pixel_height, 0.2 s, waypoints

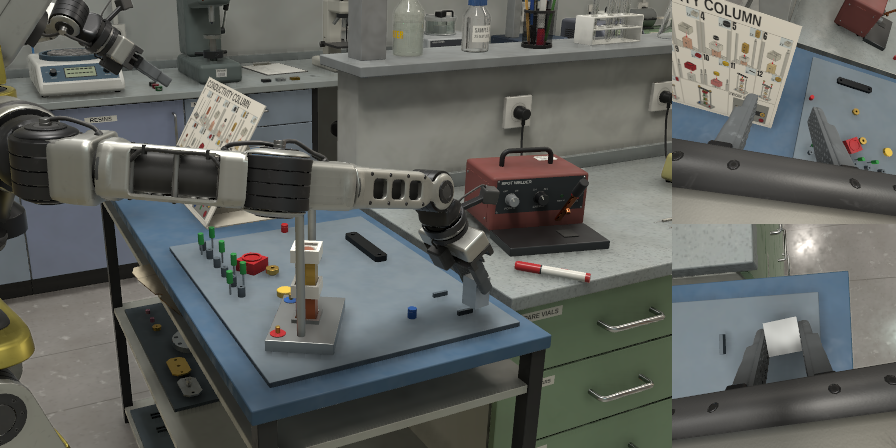R 231 529 1169, 44 85 29, 56 -1 -83, 31. L -358 264 1582, 68 62 40, 51 0 -86, 54. Base. Camera 607, 0 34 94, 100 0 0

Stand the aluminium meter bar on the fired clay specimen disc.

R449284080500496501492 L158076343
